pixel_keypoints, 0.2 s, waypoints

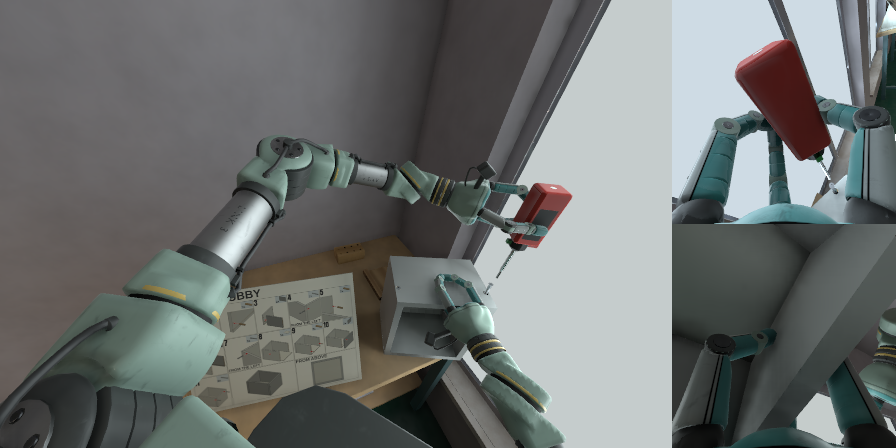R 269 143 564, -13 -59 79, 0 -80 -60, 7, tips 0 -17 144, 4 8 145, -5 8 143. L 368 -7 415, 86 36 -37, -51 45 -73, 29, tips 0 38 145, 5 -14 141, -4 -15 140. Base. Head 28 36. Camera 1506, 0 -81 -59

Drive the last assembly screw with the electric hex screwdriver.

R634652505601597527608571483t500538470i460471445m538473452 L628462500698501506694486496t500453474i469529461m529529464 B500500500
